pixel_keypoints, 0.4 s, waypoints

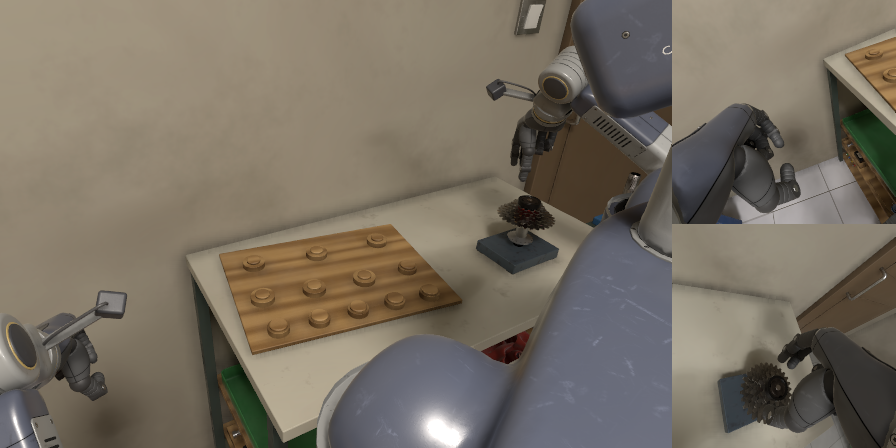R 367 -113 981, -3 86 50, 20 -49 85, 55, tips 15 11 124, 24 82 125, 6 82 125, -10 39 65, -21 39 59. L -303 189 629, 17 69 70, 53 54 -66, 11, tips 17 -28 107, 18 -65 108, 6 -44 74, -10 -40 66, -21 -39 60. Base. Camera 1405, 4 -86 -51

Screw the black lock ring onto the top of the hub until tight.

R688317485678419482673396489t499500500i500500500m500500499r499501501l500500499 L206643499265736497260705502t500500500i500500500m500500500r500500500l500500500 B500500500
